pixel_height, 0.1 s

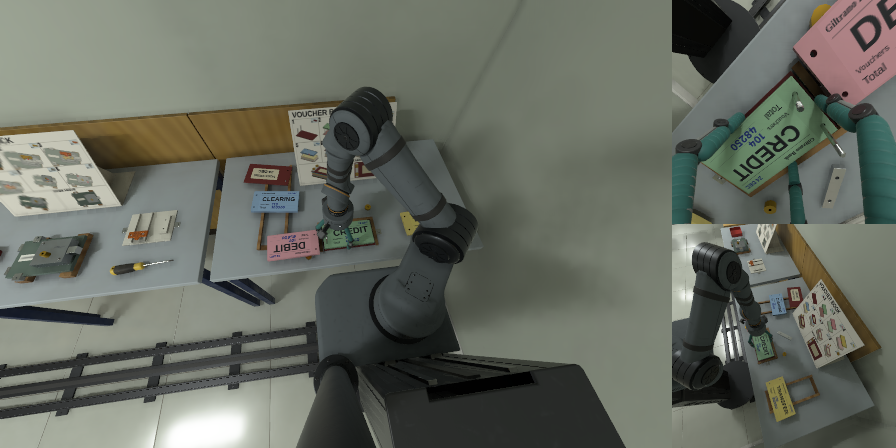R 8 794 375, 1 100 0, -99 1 -13, 116. Base. Camera 807, 0 88 47, 100 0 0

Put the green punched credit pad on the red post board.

R337234013500500500510
